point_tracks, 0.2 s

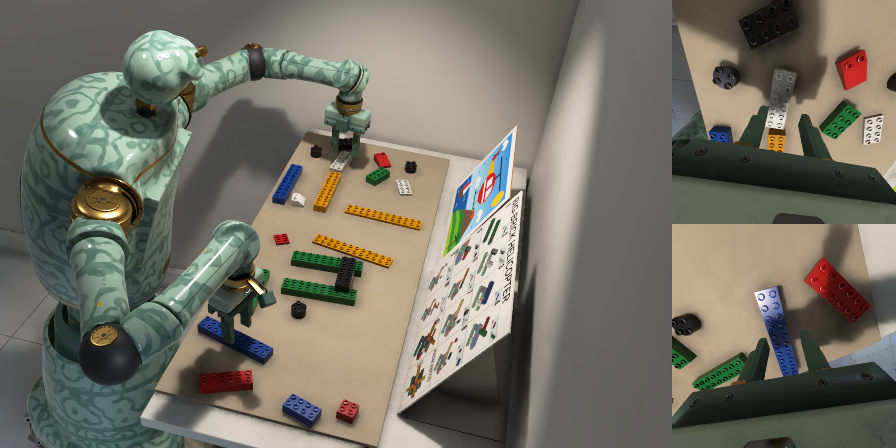R -188 200 1407, -6 80 60, -51 49 -71, 43. L 24 -197 1953, -7 79 60, 92 28 -27, 43. Base. Camera 1084, 7 -80 -60
0: (235.2, 280.3, 1.335)
1: (246.4, 317.8, 1.430)
2: (226.3, 337.4, 1.385)
10: (347.5, 108.5, 1.880)
11: (355.0, 151.7, 1.944)
12: (332.9, 145.6, 1.961)
base: (0.000, 0.000, 0.000)

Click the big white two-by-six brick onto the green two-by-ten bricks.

0: (235.2, 280.2, 1.335)
1: (246.4, 317.7, 1.430)
2: (226.3, 337.3, 1.385)
10: (347.6, 108.6, 1.880)
11: (355.1, 151.8, 1.944)
12: (332.9, 145.6, 1.961)
base: (0.001, -0.005, 0.015)
